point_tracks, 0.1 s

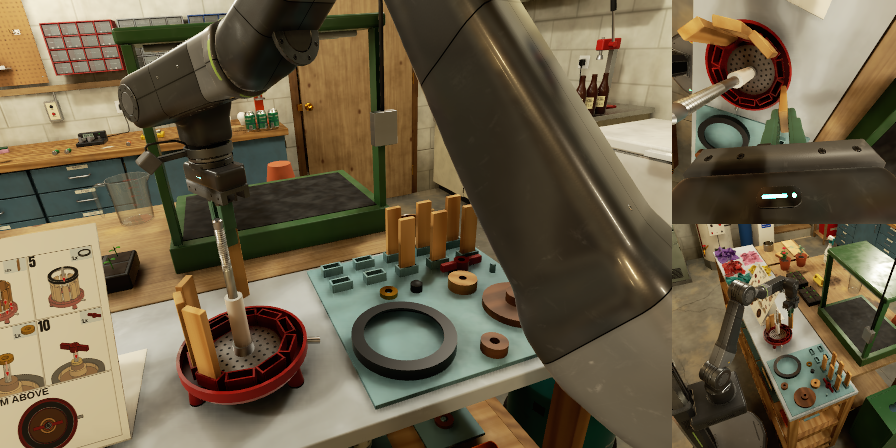R -176 20 651, 8 91 41, -69 -25 68, 11. Base. Camera 471, -7 -91 -41
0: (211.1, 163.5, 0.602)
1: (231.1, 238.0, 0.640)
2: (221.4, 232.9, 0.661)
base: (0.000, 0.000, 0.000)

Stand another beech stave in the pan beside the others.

0: (189.5, 175.4, 0.580)
1: (209.5, 250.9, 0.622)
2: (203.1, 247.3, 0.635)
